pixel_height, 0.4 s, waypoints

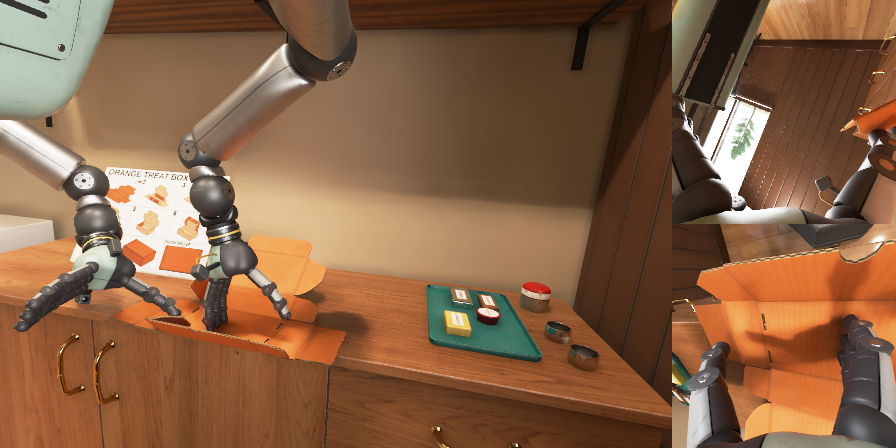R -147 312 601, 30 95 -8, -92 31 24, 126, tips 0 -74 145, 23 73 147, 0 73 146, -23 73 146. L -334 278 501, 53 49 -69, 64 31 70, 126, tips 0 101 125, 23 -103 128, 0 -103 128, -23 -103 128. Base. Camera 354, 1 21 98, 100 -6 0

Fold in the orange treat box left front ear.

R248317037499500497500t500499500i500503499m500499501r500500500 L126290099500500500500t500503498m500500500 B500500500
